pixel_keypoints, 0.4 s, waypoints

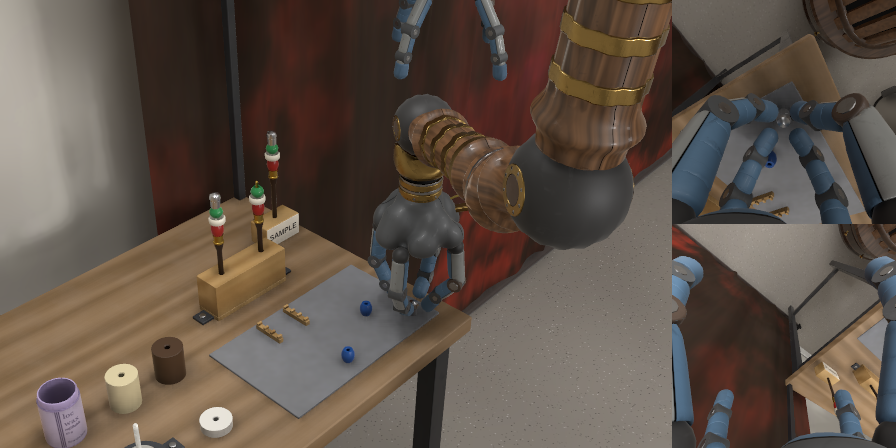R 184 -287 1488, 0 84 55, -73 37 -57, 195, tips 0 -110 179, 109 0 179, 0 109 179, -109 0 179. L 115 107 1334, 0 84 55, 89 26 -39, 26, tips 0 23 178, 22 0 179, 0 -23 179, -22 -1 179. Camera 852, 0 -84 -55

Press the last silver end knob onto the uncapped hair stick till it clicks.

R614139500650216500565267500 L580512503591619503561605504t500500500i500500500m500500500r500500499
